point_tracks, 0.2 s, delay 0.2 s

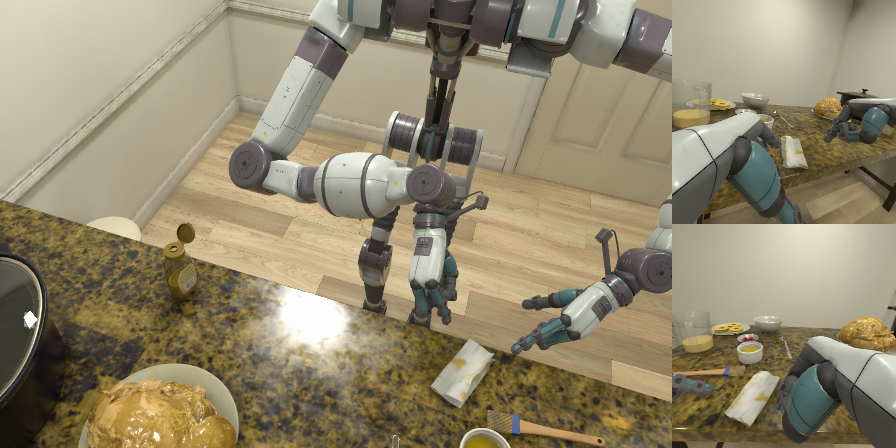R 212 176 1053, 31 89 34, -55 46 -70, 0, tips 33 55 103, 26 62 155, 8 55 94. L 376 202 1067, -72 34 60, 41 -49 77, 84, tips 22 14 152, 22 -126 154, 9 -54 93. Camera 1871, 3 -68 -73
0: (427.9, 260.2, 1.012)
1: (445.4, 310.1, 1.060)
2: (441.2, 316.0, 1.046)
3: (0.033, 0.055, 0.103)
4: (0.026, 0.062, 0.155)
5: (0.008, 0.055, 0.094)
10: (584.7, 310.3, 0.994)
11: (527.8, 309.0, 1.107)
12: (520.3, 342.1, 1.027)
13: (0.022, 0.014, 0.152)
14: (0.022, -0.126, 0.154)
15: (0.009, -0.054, 0.093)

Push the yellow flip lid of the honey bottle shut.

0: (425.6, 256.3, 1.009)
1: (443.2, 306.4, 1.058)
2: (438.9, 312.3, 1.044)
3: (0.031, 0.054, 0.100)
4: (0.026, 0.059, 0.154)
5: (0.008, 0.055, 0.093)
10: (586.9, 308.7, 0.991)
11: (529.6, 307.6, 1.104)
12: (522.3, 340.7, 1.024)
13: (0.022, 0.013, 0.152)
14: (0.022, -0.129, 0.153)
